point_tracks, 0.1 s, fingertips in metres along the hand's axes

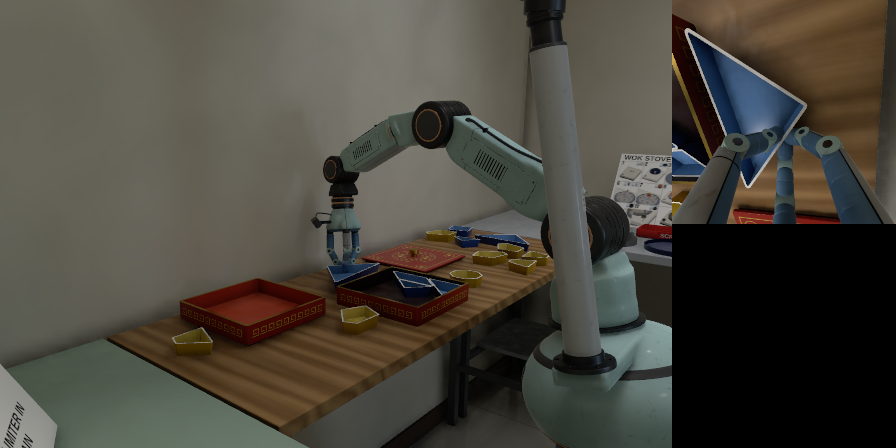R 23 109 1497, 3 100 -1, -16 1 99, 0, tips 0 -8 146, 4 5 145, -6 5 144. Base. Camera 447, 0 -98 -20
0: (342.2, 218.7, 1.498)
1: (344.4, 264.5, 1.487)
2: (343.1, 264.1, 1.507)
3 thumb: (0.000, -0.008, 0.146)
4 index: (0.004, 0.005, 0.145)
5 middle: (-0.006, 0.005, 0.144)
base: (0.000, 0.000, 0.000)

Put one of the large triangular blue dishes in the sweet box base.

0: (342.5, 205.2, 1.485)
1: (346.6, 251.4, 1.466)
2: (343.1, 251.0, 1.503)
3 thumb: (0.000, 0.013, 0.134)
4 index: (-0.018, -0.010, 0.126)
5 middle: (0.015, -0.008, 0.127)
